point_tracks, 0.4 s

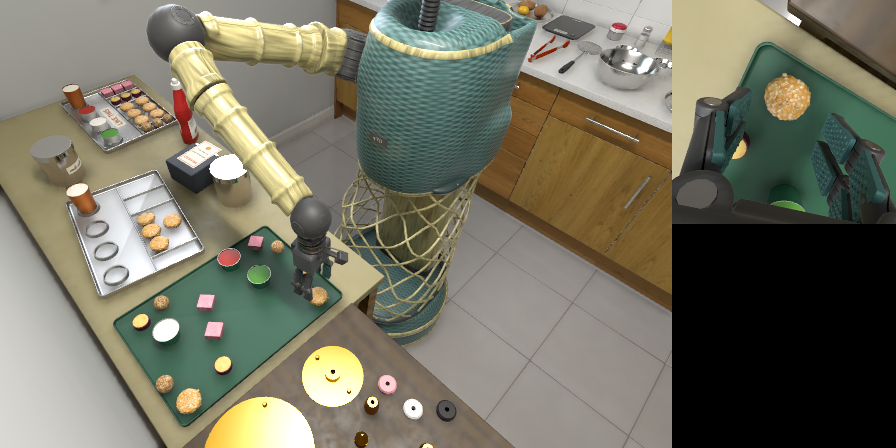R -58 142 1033, -3 67 75, -55 62 -57, 68. Base. Camera 938, 2 -67 -74
0: (310.9, 250.4, 0.943)
1: (321.7, 268.1, 1.058)
2: (301.3, 292.5, 1.008)
base: (0.000, 0.000, 0.000)

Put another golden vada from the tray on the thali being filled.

0: (316.1, 255.6, 0.947)
1: (327.3, 273.6, 1.060)
2: (305.2, 296.8, 1.012)
